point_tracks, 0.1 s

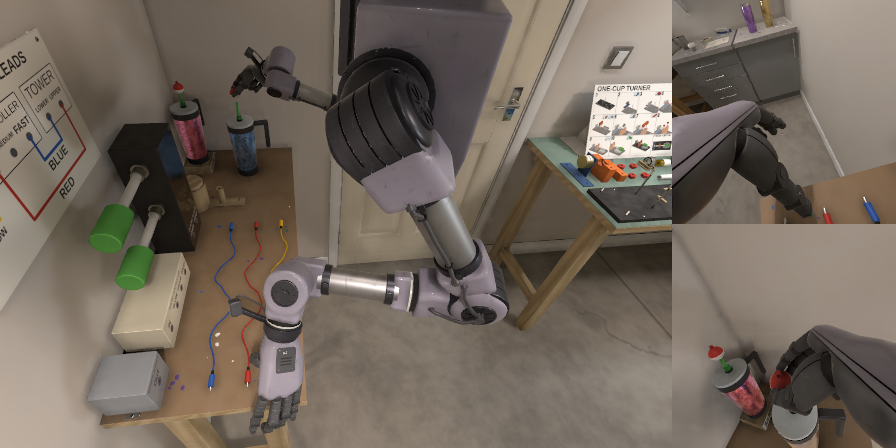R -327 -436 1140, -76 54 38, -14 -69 71, 24, tips 15 27 124, 22 65 125, 5 67 126, -12 43 56, -28 40 51. L -145 305 639, -41 63 66, -24 -77 59, 96, tips 15 12 123, 26 -105 124, 5 -106 125, -16 -106 122, -40 -102 103. Base. Camera 813, 3 -72 -70
0: (259.6, 63.7, 1.095)
1: (234.3, 92.5, 1.125)
2: (235.2, 86.8, 1.156)
3: (0.015, 0.027, 0.124)
4: (0.022, 0.065, 0.125)
5: (0.005, 0.067, 0.126)
6: (-0.012, 0.043, 0.056)
7: (-0.028, 0.040, 0.051)
10: (275.2, 366.5, 0.560)
11: (252.3, 358.1, 0.673)
12: (259.1, 425.1, 0.605)
13: (0.015, 0.012, 0.123)
14: (0.026, -0.105, 0.124)
15: (0.005, -0.106, 0.125)
16: (-0.016, -0.106, 0.122)
17: (-0.040, -0.102, 0.103)
base: (0.000, 0.000, 0.000)

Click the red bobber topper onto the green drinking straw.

0: (259.8, 64.7, 1.099)
1: (234.9, 92.5, 1.134)
2: (235.6, 88.7, 1.155)
3: (0.017, 0.051, 0.116)
4: (0.021, 0.054, 0.122)
5: (0.005, 0.053, 0.120)
6: (-0.012, 0.042, 0.056)
7: (-0.027, 0.039, 0.052)
